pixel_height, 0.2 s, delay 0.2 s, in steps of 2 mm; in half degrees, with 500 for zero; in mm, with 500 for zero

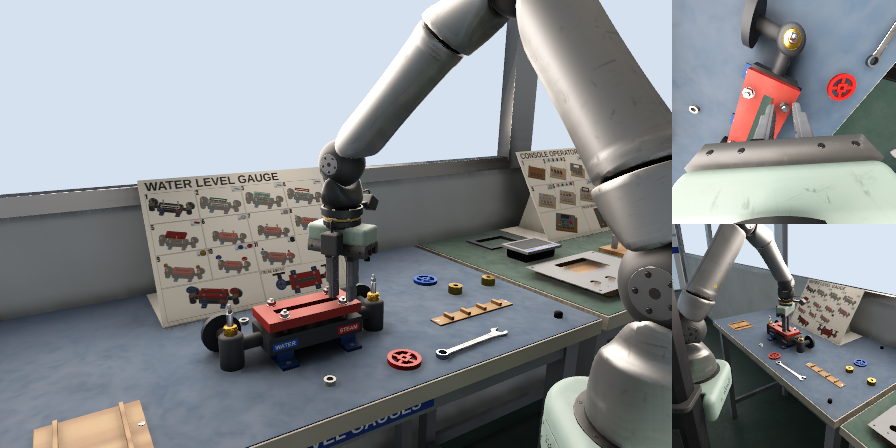R 10 314 782, 0 100 0, 86 0 -51, 24. Camera 1262, 0 24 97, 100 0 0

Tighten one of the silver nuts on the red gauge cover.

R342294471500497500479
